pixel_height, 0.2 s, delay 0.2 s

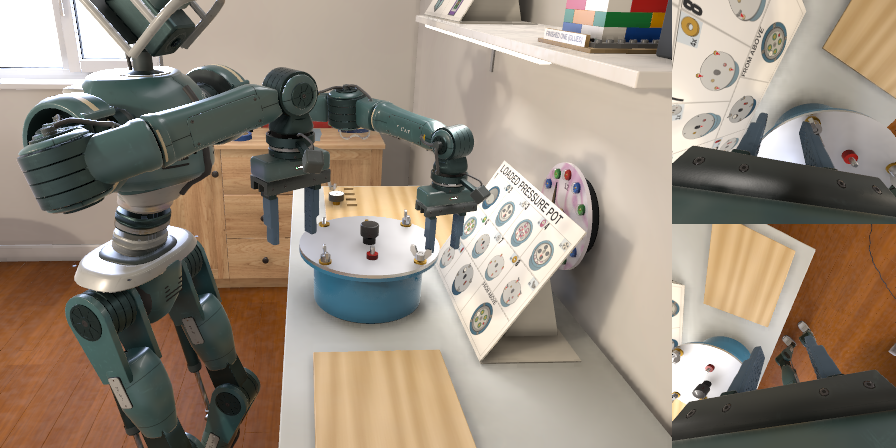R -62 341 778, 0 100 0, -79 0 -62, 58. L 219 469 1010, 0 100 1, -95 0 -33, 46. Base. Camera 635, 1 39 92, 100 -1 0

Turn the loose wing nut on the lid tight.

R291229294 L429247165500479499500 B500500500
